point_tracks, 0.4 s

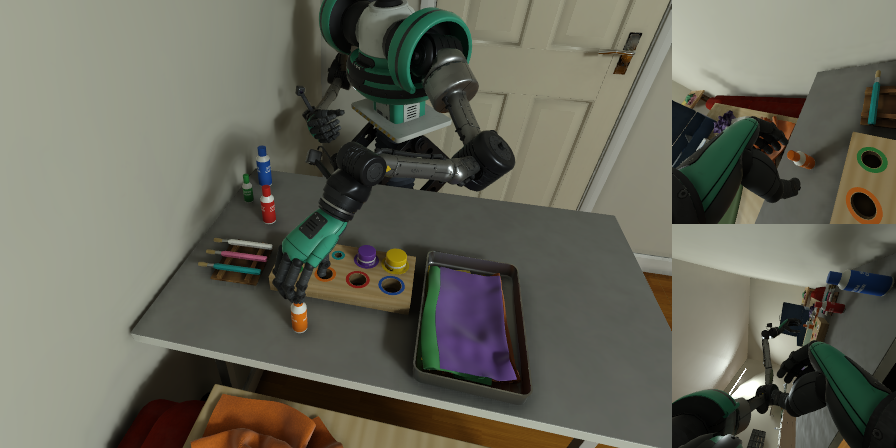R 1 -293 1130, 70 -5 -71, -54 61 -57, 18, tips 15 30 125, 21 63 125, 4 63 125, -13 63 121, -28 66 110. L -53 94 712, 0 79 62, 79 -38 48, 52, tips 15 -13 124, 21 -81 126, 4 -80 125, -13 -81 122, -28 -83 109. Base. Camera 630, 1 -79 -61
0: (306.8, 124.6, 1.216)
1: (339.3, 111.9, 1.141)
2: (331.7, 118.4, 1.120)
3: (0.015, 0.030, 0.125)
4: (0.021, 0.063, 0.125)
5: (0.004, 0.063, 0.125)
6: (-0.013, 0.063, 0.121)
7: (-0.028, 0.066, 0.110)
10: (299.8, 222.6, 0.638)
11: (320.9, 268.9, 0.729)
12: (285.7, 287.6, 0.695)
13: (0.015, -0.013, 0.124)
14: (0.021, -0.081, 0.126)
15: (0.004, -0.080, 0.125)
16: (-0.013, -0.081, 0.122)
17: (-0.028, -0.083, 0.109)
base: (0.000, 0.000, 0.000)

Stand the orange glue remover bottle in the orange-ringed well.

0: (306.7, 124.6, 1.216)
1: (339.3, 111.9, 1.141)
2: (331.7, 118.4, 1.120)
4: (0.021, 0.064, 0.125)
7: (-0.028, 0.065, 0.109)
10: (290.7, 228.4, 0.635)
11: (312.5, 274.6, 0.726)
12: (276.7, 293.2, 0.691)
15: (0.004, -0.081, 0.125)
